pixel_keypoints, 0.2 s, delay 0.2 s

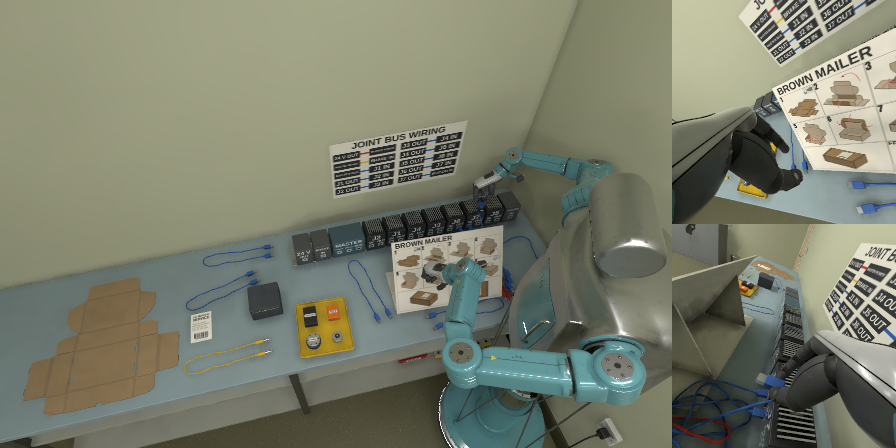R 585 -85 1693, 2 85 53, -99 -4 9, 3, tips 14 34 124, 16 59 125, 7 45 63. L 324 196 1392, 6 63 78, 71 52 -47, 17, tips 15 -25 124, 15 -69 125, 7 -43 74. Base. Camera 1492, -5 -63 -78

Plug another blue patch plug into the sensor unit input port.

R648427500645467500642467500t503518494i503483493m500500500 L601557500599590501593583498t500500500i500500500m500500500 B500500500
